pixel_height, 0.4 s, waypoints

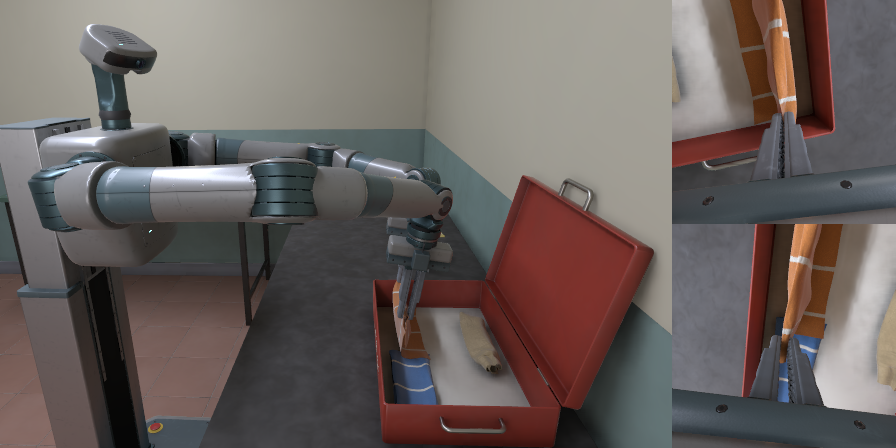R 148 502 898, -15 99 3, 99 15 -5, 10. L 170 516 1106, -15 99 -1, -99 -15 5, 3. Base. Camera 625, 0 31 95, 100 1 0

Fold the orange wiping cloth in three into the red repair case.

R393320101501500510496 L391282091501500510497 B500500500
